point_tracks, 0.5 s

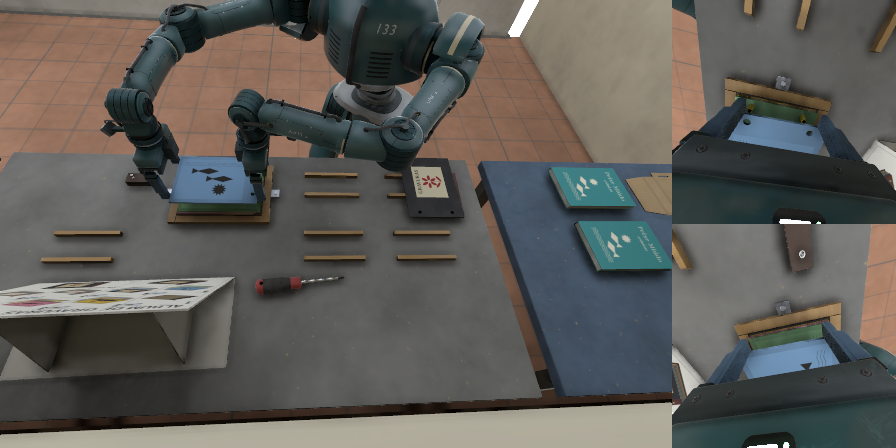R -407 -117 792, -7 52 85, -4 -86 51, 101. L -184 -114 809, -6 52 85, 4 85 -52, 101. Base. Camera 1583, 7 -52 -85
0: (148.7, 139.4, 0.689)
1: (163.6, 195.4, 0.761)
2: (174.5, 156.9, 0.823)
10: (254.1, 142.4, 0.707)
11: (259.9, 197.0, 0.778)
12: (263.4, 159.5, 0.840)
base: (0.000, 0.000, 0.000)

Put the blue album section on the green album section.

0: (156.6, 146.8, 0.715)
1: (172.2, 200.3, 0.786)
2: (181.8, 163.1, 0.849)
10: (255.0, 148.8, 0.730)
11: (259.8, 201.5, 0.800)
12: (262.9, 164.9, 0.863)
